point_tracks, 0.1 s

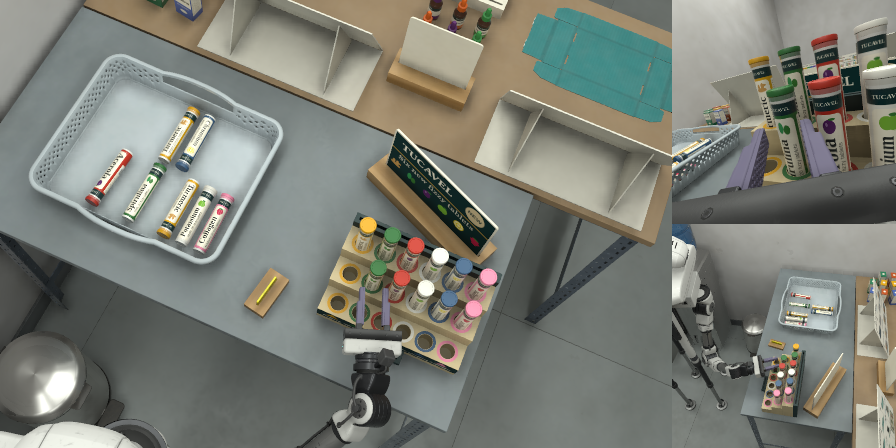R 75 139 1533, 5 -96 27, 100 6 5, 35. Base. Camera 2494, 7 -37 -93
0: (370.5, 354.0, 1.501)
1: (358.9, 292.3, 1.531)
2: (386.4, 293.9, 1.534)
base: (0.000, 0.000, 0.000)

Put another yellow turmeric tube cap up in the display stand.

0: (357.0, 354.9, 1.473)
1: (340.6, 294.6, 1.516)
2: (368.3, 294.6, 1.522)
